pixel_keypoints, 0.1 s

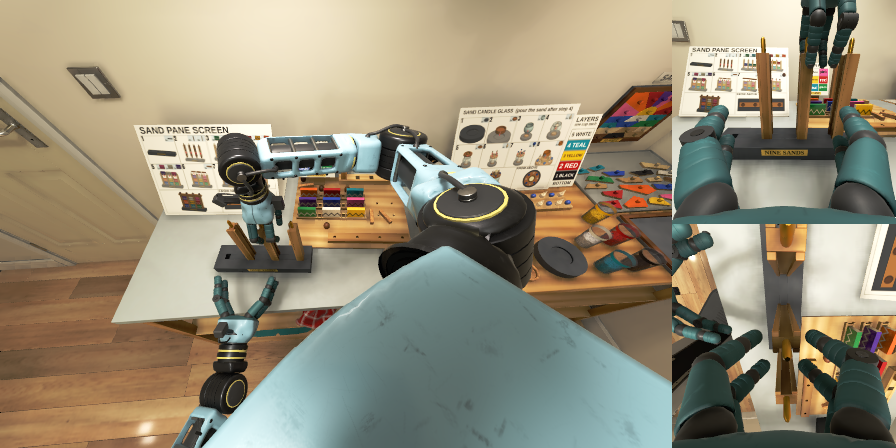R -165 14 562, 0 55 83, 1 -83 55, 44, tips 19 -30 131, 19 30 131, -19 24 130, -19 -24 130. L -225 150 565, 1 -87 49, 100 1 0, 112, tips 19 66 131, 19 -66 131, -19 -66 131, -19 66 131. Base. Head -49 55. Camera 660, 0 -57 -82

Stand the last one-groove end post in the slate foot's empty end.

R420461500432522504436493496t500500500i500500500m500506501r500494501 L400666500r500500500 B500500500
